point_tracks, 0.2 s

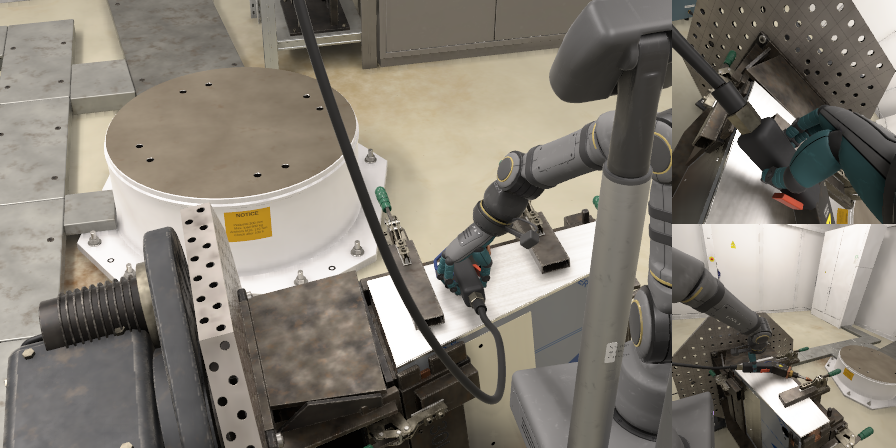R 213 99 1807, 18 78 61, -98 18 5, 28, tips 12 17 104, 17 57 105, 4 59 105. Camera 2075, -3 -81 -59
0: (459.1, 226.7, 1.734)
1: (482.0, 281.6, 1.805)
2: (452.5, 286.9, 1.808)
3: (0.012, 0.017, 0.104)
4: (0.017, 0.057, 0.105)
5: (0.004, 0.059, 0.105)

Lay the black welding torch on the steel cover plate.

0: (461.1, 240.8, 1.750)
1: (479.3, 295.3, 1.822)
2: (459.0, 298.9, 1.824)
3: (0.019, 0.049, 0.092)
4: (0.017, 0.035, 0.097)
5: (0.004, 0.047, 0.101)
